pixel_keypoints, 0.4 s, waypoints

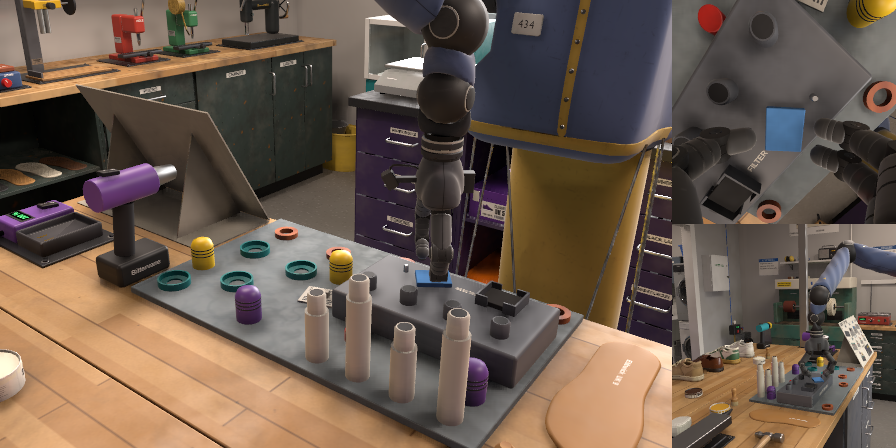R 152 63 1014, 0 91 41, 4 -41 91, 55, tips 0 -39 164, 15 39 167, -15 39 167. Base. Camera 1428, 0 -92 -39

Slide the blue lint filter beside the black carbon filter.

R601451501599575502594544498t500500500i500498497m500498497 B500501500
